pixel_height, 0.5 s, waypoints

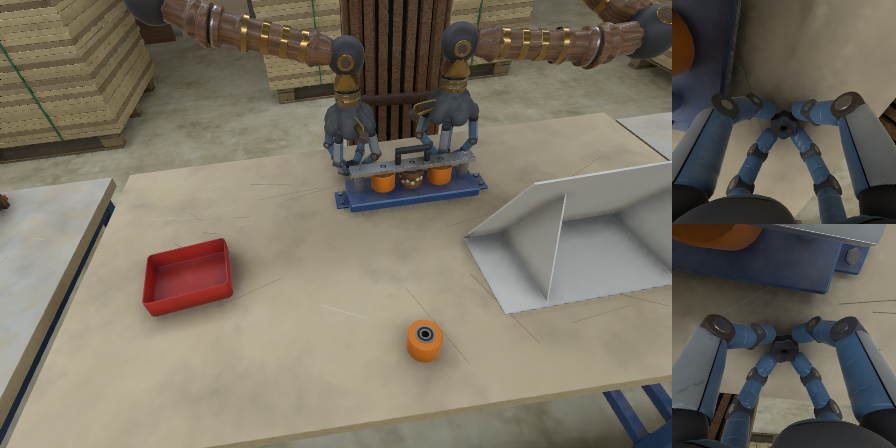R -3 595 844, 0 100 0, -87 0 49, 34, tips 0 -28 176, 27 0 177, 0 26 177, -26 0 176. L 246 595 874, 0 100 0, -95 0 33, 33, tips 0 27 177, 27 -1 177, 0 -26 177, -26 0 177. Base. Camera 612, -5 69 72, 100 8 0

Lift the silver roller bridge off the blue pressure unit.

R351162021500500500516t500493502i507500502m500509502r491501502 L444150021500500500524t500514502i512501502m500491502r491500502 B501500500
